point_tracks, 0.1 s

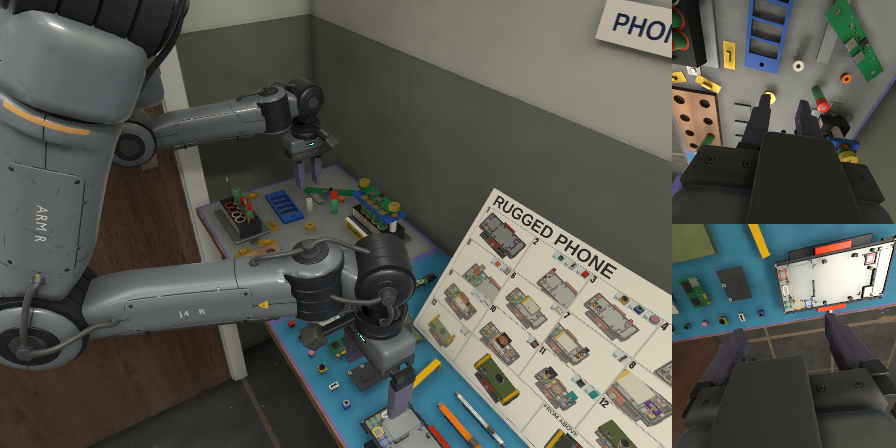R 56 221 654, 2 80 60, 51 51 -69, 94. L -67 -106 1111, 1 80 60, 86 -32 41, 32. Base. Camera 1497, -2 -80 -60
0: (377.6, 321.4, 0.582)
1: (352.7, 349.8, 0.694)
2: (398.7, 409.4, 0.615)
10: (304.6, 133.9, 1.039)
11: (316.6, 176.4, 1.122)
12: (297.5, 182.4, 1.101)
base: (0.000, 0.000, 0.000)

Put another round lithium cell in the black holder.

0: (378.0, 321.6, 0.582)
1: (352.9, 349.8, 0.694)
2: (398.9, 409.5, 0.615)
10: (321.8, 134.4, 1.053)
11: (332.7, 176.2, 1.135)
12: (314.2, 182.2, 1.114)
